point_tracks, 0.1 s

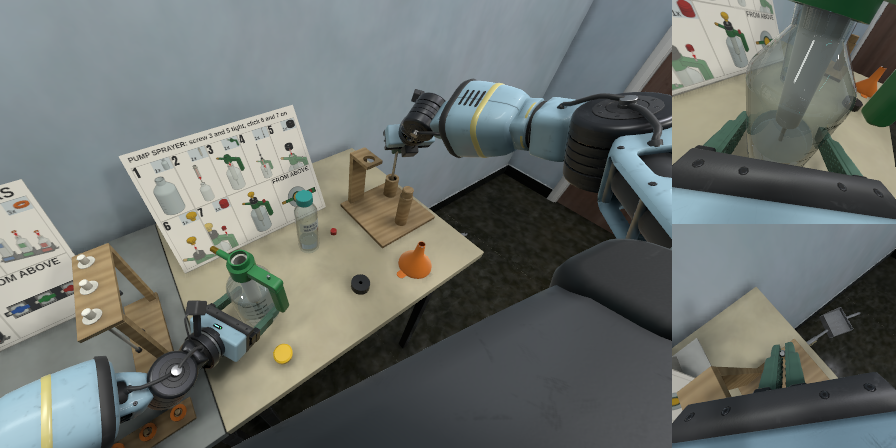R 168 -206 799, -7 5 100, 99 -8 7, 6. L -175 169 631, 42 -37 83, 89 32 -31, 91. Base. Head -24 47. Camera 1383, 0 -68 -74
0: (410.6, 132.1, 0.679)
1: (391.8, 148.3, 0.798)
2: (401.0, 147.6, 0.800)
10: (211.5, 339.8, 0.531)
11: (275.5, 311.6, 0.614)
12: (234.0, 290.8, 0.648)
base: (0.000, 0.000, 0.000)
head: (-0.422, 0.829)

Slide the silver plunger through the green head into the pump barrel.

0: (410.6, 132.1, 0.679)
1: (392.8, 148.1, 0.798)
2: (400.0, 147.7, 0.799)
10: (211.6, 339.7, 0.531)
11: (274.3, 310.9, 0.615)
12: (235.2, 291.3, 0.647)
head: (-0.421, 0.829)
